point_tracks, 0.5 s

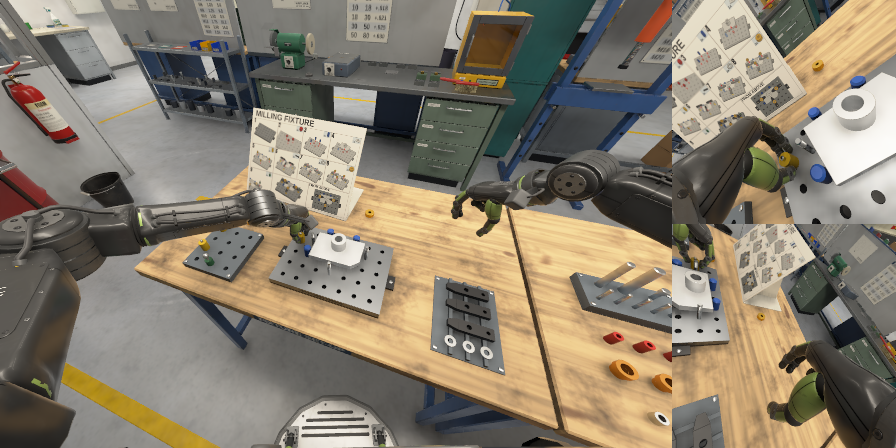R 324 -4 563, 0 69 72, -44 -65 62, 52, tips 15 13 124, 23 80 125, 6 81 126, -10 40 66, -21 39 60. L -104 34 684, 0 69 73, -33 69 -65, 17, tips 14 -31 125, 24 -62 125, 6 -63 126, -10 -42 56, -22 -42 51. Base. Head -1 46. Camera 569, 0 -69 -72
0: (492.5, 180.7, 0.476)
1: (480.5, 231.2, 0.541)
2: (456.9, 212.0, 0.585)
3: (0.015, 0.013, 0.124)
4: (0.023, 0.080, 0.125)
5: (0.006, 0.081, 0.126)
6: (-0.010, 0.040, 0.066)
7: (-0.021, 0.039, 0.060)
10: (294.5, 204.2, 0.597)
11: (297.1, 239.0, 0.672)
12: (302.4, 230.0, 0.696)
13: (0.014, -0.031, 0.125)
14: (0.024, -0.062, 0.125)
15: (0.006, -0.063, 0.126)
16: (-0.010, -0.042, 0.056)
17: (-0.022, -0.042, 0.051)
base: (0.000, 0.000, 0.000)
head: (-0.018, 0.804)

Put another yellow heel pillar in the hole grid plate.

0: (492.4, 180.7, 0.476)
1: (480.4, 231.2, 0.541)
2: (456.9, 212.0, 0.585)
6: (-0.010, 0.040, 0.065)
10: (294.5, 204.6, 0.598)
11: (296.1, 241.1, 0.668)
12: (303.3, 228.9, 0.701)
13: (0.015, -0.024, 0.124)
14: (0.024, -0.069, 0.125)
15: (0.006, -0.070, 0.125)
16: (-0.010, -0.040, 0.062)
17: (-0.021, -0.039, 0.056)
